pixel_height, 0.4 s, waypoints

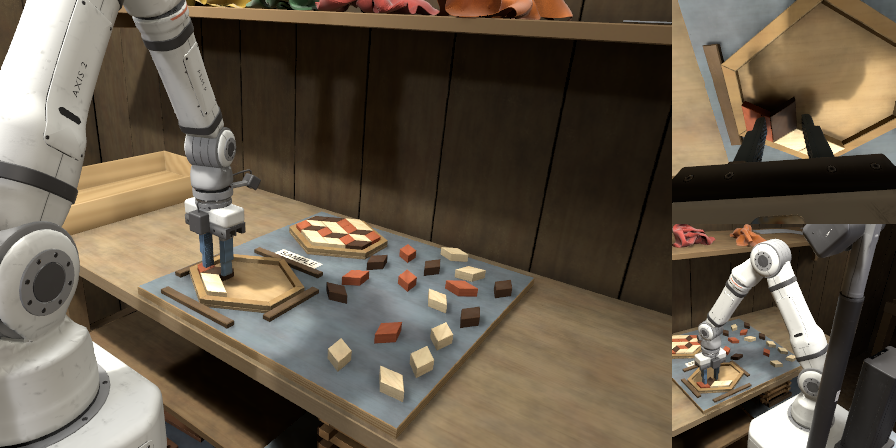R -203 440 871, 0 100 1, 79 0 -61, 41. Base. Camera 495, 2 37 93, 100 -4 0

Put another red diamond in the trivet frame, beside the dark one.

R228254074500500500504 B500500500
